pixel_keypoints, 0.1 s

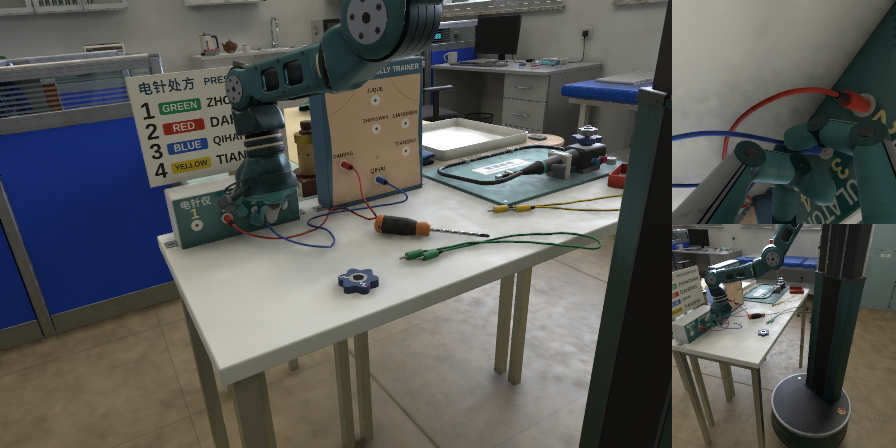R -126 1 841, -14 68 72, -43 -70 57, 15, tips 0 29 107, 8 5 137, -8 5 137. Base. Camera 348, -7 -92 -39

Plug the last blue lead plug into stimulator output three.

R429419505429502510425489500t500500499i490494492m510495493 B500500500
